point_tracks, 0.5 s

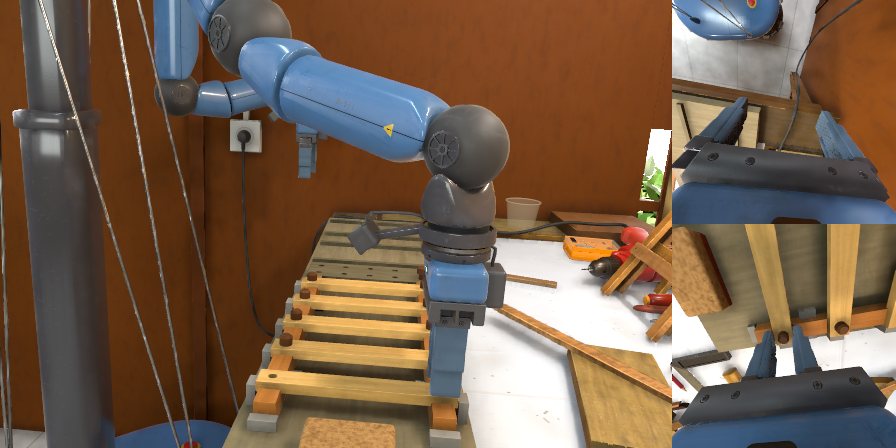R 106 148 567, -4 97 24, 9 -23 97, 25. L -71 -135 1445, -4 97 23, 9 -22 97, 94. Base. Camera 349, 4 -97 -24
0: (454.0, 256.9, 0.539)
1: (445.1, 385.2, 0.545)
2: (440.9, 362.9, 0.589)
10: (308.2, 120.8, 1.418)
11: (309.5, 166.4, 1.500)
12: (303.4, 172.4, 1.390)
base: (0.000, 0.000, 0.000)

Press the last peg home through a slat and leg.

0: (454.1, 228.1, 0.551)
1: (445.3, 354.0, 0.557)
2: (441.2, 334.3, 0.601)
10: (308.1, 120.8, 1.418)
11: (309.5, 166.4, 1.500)
12: (303.4, 172.4, 1.390)
